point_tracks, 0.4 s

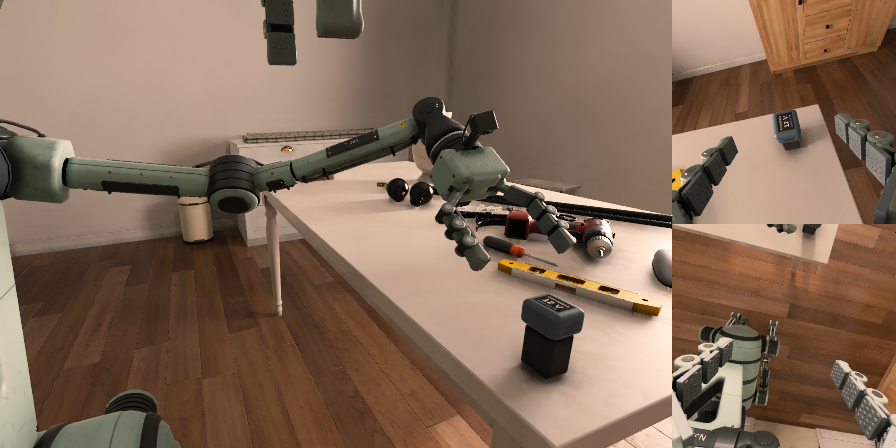R -22 -117 259, 2 96 29, 37 26 -89, 116. L 219 38 429, 31 77 -55, -93 12 -34, 116. Camera 286, -2 -96 -29
0: (294.4, -165.4, 0.224)
1: (280.4, 64.5, 0.320)
2: (341.3, 34.8, 0.198)
10: (473.0, 181.1, 0.495)
11: (478.8, 265.5, 0.405)
12: (569.3, 247.1, 0.452)

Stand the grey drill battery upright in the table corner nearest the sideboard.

10: (461.4, 151.3, 0.510)
11: (464.2, 226.2, 0.420)
12: (553.7, 212.5, 0.466)
